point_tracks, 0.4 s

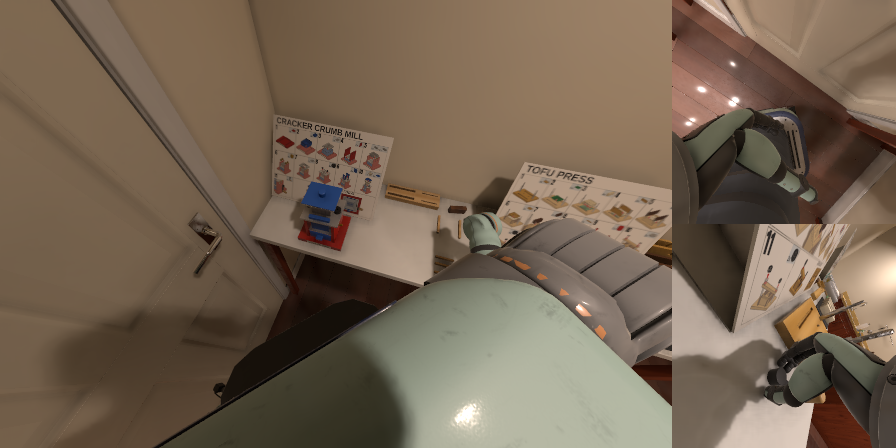R 491 141 740, -4 70 71, 97 19 -12, 31, tips 12 18 104, 17 61 105, 4 61 106. L -262 526 785, 34 -39 85, 25 -84 -49, 81, tips 13 10 103, 18 -89 104, 3 -90 105. Base. Head -29 57. Camera 1562, 0 -54 -84
0: (504.8, 242.6, 0.654)
1: (475.5, 264.1, 0.743)
2: (491.7, 267.3, 0.737)
3: (0.012, 0.018, 0.104)
4: (0.017, 0.061, 0.105)
5: (0.004, 0.061, 0.106)
10: (235.7, 411.3, 0.682)
11: (261.6, 365.7, 0.760)
12: (259.0, 380.4, 0.809)
13: (0.013, 0.010, 0.103)
14: (0.018, -0.089, 0.104)
15: (0.003, -0.090, 0.105)
base: (0.000, 0.000, 0.000)
head: (-0.499, 0.999)

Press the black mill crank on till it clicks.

0: (505.0, 242.7, 0.655)
1: (477.4, 264.5, 0.743)
2: (490.0, 267.0, 0.738)
3: (0.013, 0.023, 0.104)
4: (0.017, 0.055, 0.105)
5: (0.004, 0.053, 0.105)
10: (235.6, 411.2, 0.682)
11: (261.6, 365.6, 0.760)
12: (259.0, 380.3, 0.809)
